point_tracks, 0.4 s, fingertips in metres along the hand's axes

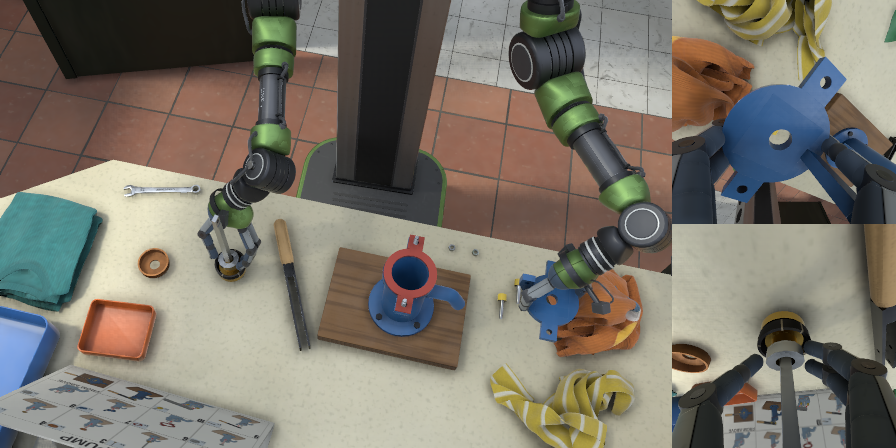R -220 66 1337, -13 81 57, 96 26 -14, 44, tips 0 -31 145, 12 30 146, -12 30 147. L 380 137 1189, -19 53 83, -92 19 -34, 66, tips 0 43 143, 12 -41 145, -12 -39 145. Camera 1277, 1 -46 -89
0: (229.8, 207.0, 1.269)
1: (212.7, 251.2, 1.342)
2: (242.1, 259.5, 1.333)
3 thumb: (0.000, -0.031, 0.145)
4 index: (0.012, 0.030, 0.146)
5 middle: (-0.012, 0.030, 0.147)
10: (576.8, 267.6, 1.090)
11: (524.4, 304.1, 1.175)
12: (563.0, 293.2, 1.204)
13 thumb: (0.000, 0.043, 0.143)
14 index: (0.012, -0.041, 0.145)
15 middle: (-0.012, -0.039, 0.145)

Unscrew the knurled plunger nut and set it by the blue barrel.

0: (248.8, 224.1, 1.251)
1: (224.3, 244.7, 1.348)
2: (231.5, 267.8, 1.324)
3 thumb: (0.000, -0.027, 0.145)
4 index: (0.012, 0.026, 0.146)
5 middle: (-0.012, 0.026, 0.147)
10: (577.4, 267.4, 1.088)
11: (528.1, 303.1, 1.176)
12: (560.2, 294.0, 1.200)
13 thumb: (0.000, 0.014, 0.136)
14 index: (0.012, -0.021, 0.143)
15 middle: (-0.012, -0.023, 0.143)
